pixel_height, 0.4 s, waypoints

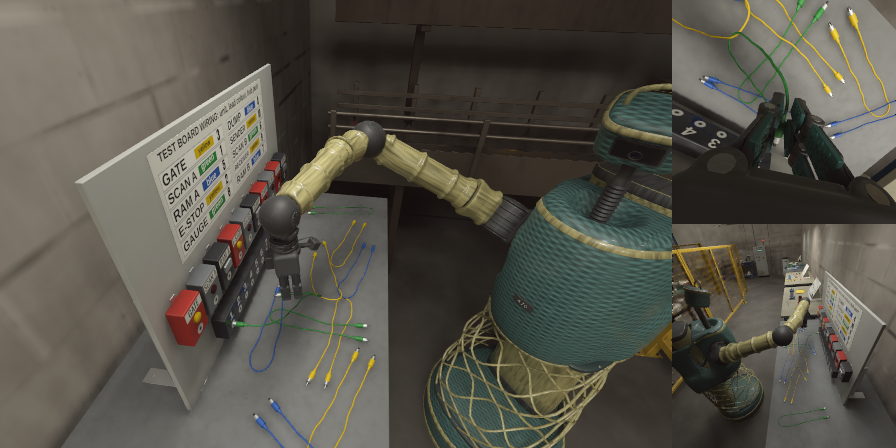R -97 623 578, 6 100 1, 17 0 -99, 12. Base. Camera 831, 1 58 81, 100 -2 0

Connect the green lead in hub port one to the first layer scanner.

R257297237500533501488 B500500500
